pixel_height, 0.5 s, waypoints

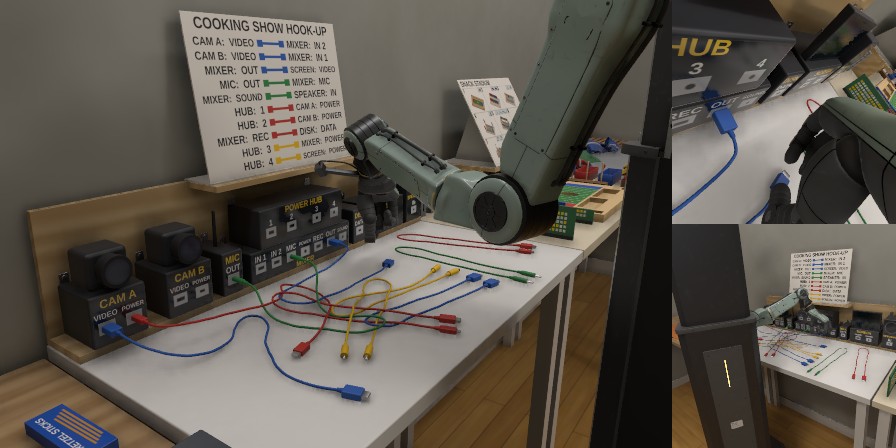R 82 365 1148, 7 99 -9, 23 7 97, 15, tips 22 32 128, 23 80 130, 8 52 89, -13 48 80. Base. Camera 426, 0 27 96, 100 1 0

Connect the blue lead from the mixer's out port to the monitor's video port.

R378242058511575518501t500500500i500500500m500501499r500500499 B500500500
